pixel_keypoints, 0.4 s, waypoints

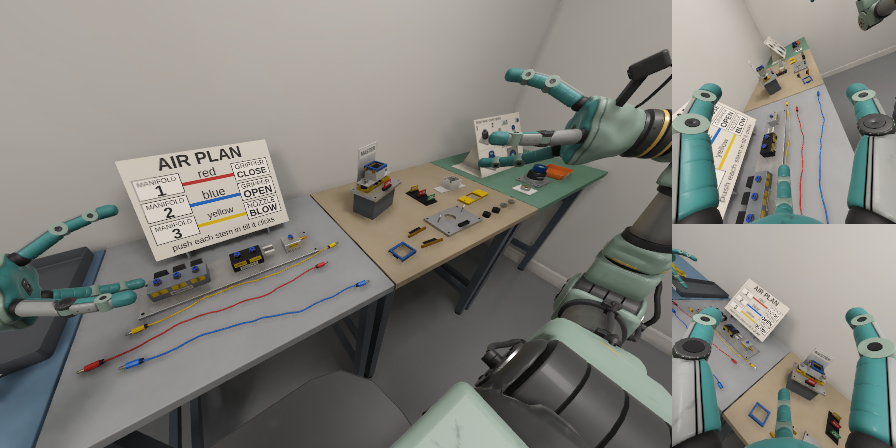R 268 -158 368, -86 -25 45, 51 -49 71, 142, tips 0 -82 147, 71 41 147, -71 41 147. L -323 62 339, 77 -22 60, 63 41 -66, 142, tips 0 82 147, 71 -41 147, -71 -41 147. Base. Head -32 36. Camera 530, 0 -80 -60

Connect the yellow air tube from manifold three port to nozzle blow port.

R764360482662370483661341486 L148614486283613487283524490 B511489479
